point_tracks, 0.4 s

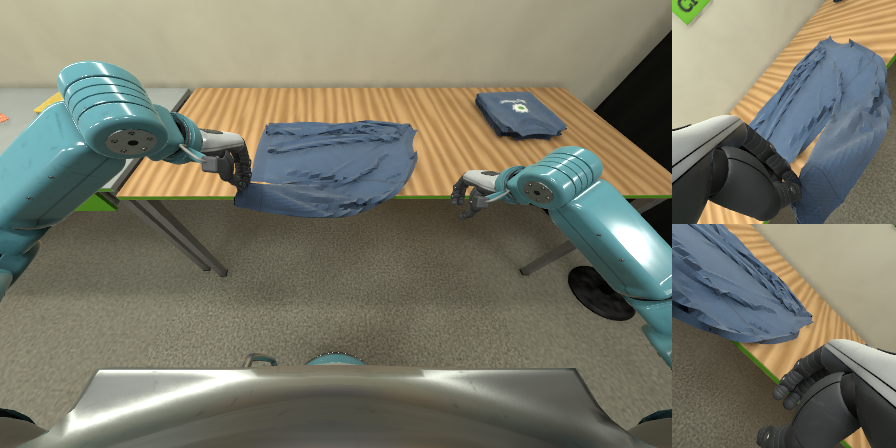R 301 -39 542, 0 57 82, -1 -82 57, 30, tips 15 24 125, 21 69 126, 4 69 126. L -188 -81 446, 0 58 82, -21 80 -56, 0, tips 16 -44 123, 19 -57 125, 4 -51 123. Base. Head 0 55. Camera 585, 0 -57 -82
0: (486.9, 168.4, 0.444)
1: (463.0, 215.0, 0.528)
2: (456.1, 198.9, 0.557)
3: (0.015, 0.024, 0.125)
4: (0.021, 0.069, 0.126)
5: (0.004, 0.069, 0.126)
10: (214.4, 126.2, 0.348)
11: (238.6, 185.8, 0.441)
12: (243.1, 178.8, 0.452)
13: (0.016, -0.044, 0.123)
14: (0.019, -0.057, 0.125)
15: (0.004, -0.051, 0.123)
base: (0.000, 0.000, 0.000)
head: (0.001, 0.961)

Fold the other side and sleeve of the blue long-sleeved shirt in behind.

3: (0.015, 0.024, 0.124)
10: (208.5, 106.0, 0.349)
11: (234.4, 169.6, 0.441)
12: (238.6, 162.9, 0.453)
13: (0.019, -0.069, 0.109)
14: (0.020, -0.035, 0.115)
15: (0.005, -0.044, 0.120)
head: (-0.001, 0.961)
